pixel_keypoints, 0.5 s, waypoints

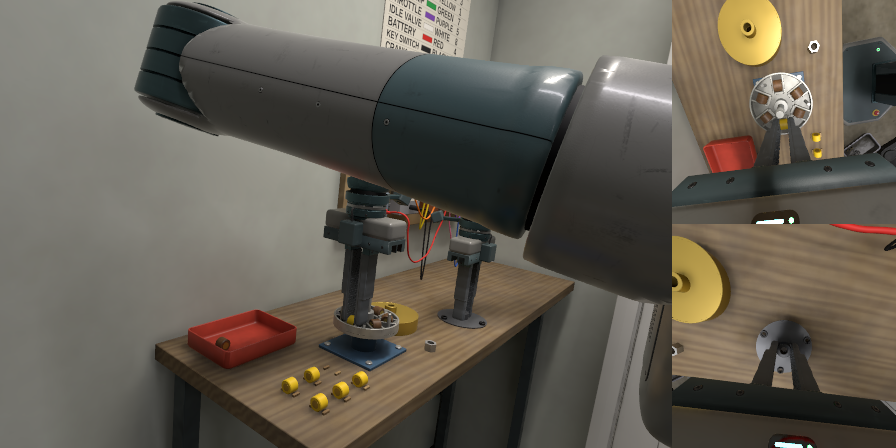R 272 189 981, -10 98 18, 64 -8 76, 24. L 31 148 752, -9 98 18, 76 19 -62, 14. Base. Camera 349, 9 -98 -18

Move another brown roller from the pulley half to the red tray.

R633549500622631509627628491 L526508495531621489507609502 B500500500
